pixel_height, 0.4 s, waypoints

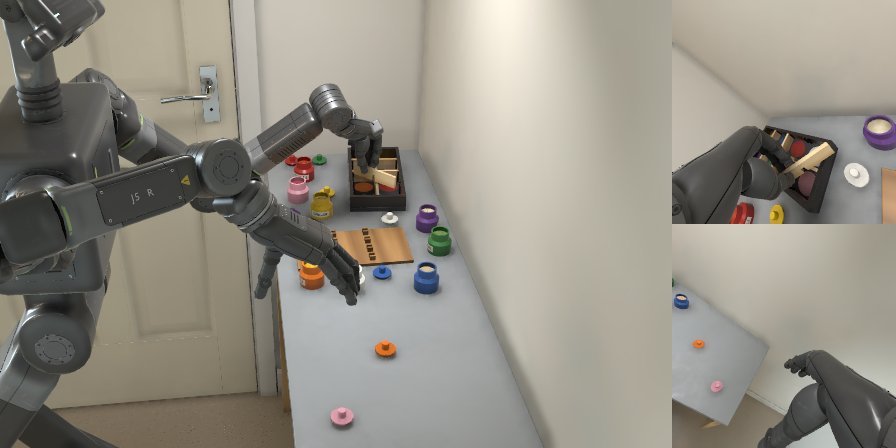R -46 692 939, 0 100 0, 100 0 7, 96, tips 15 -12 123, 21 106 124, 4 106 125, -13 107 122, -28 104 102. L 62 923 1707, 2 100 8, -60 8 -80, 1, tips 15 -39 125, 23 -55 126, 6 -55 126, -11 -43 56, -22 -42 51. Base. Camera 1030, 0 53 85, 100 1 0

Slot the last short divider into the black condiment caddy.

R304288339 L366161107500463500499t501486495i499506498m499506497r500500500l500500500 B500500500
